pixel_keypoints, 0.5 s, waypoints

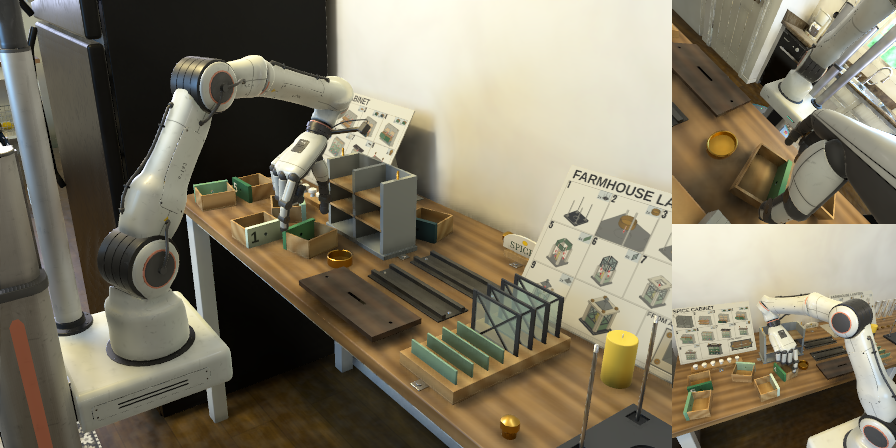R -75 -21 1613, 3 92 39, -69 30 -66, 76, tips 21 0 176, 21 133 178, 9 62 106, -14 57 94, -31 56 85. Base. Camera 694, -2 -92 -39

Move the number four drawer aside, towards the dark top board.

R467439515483501512456517516t500500500i500500500m500500500r500500500l500500500 B500500500
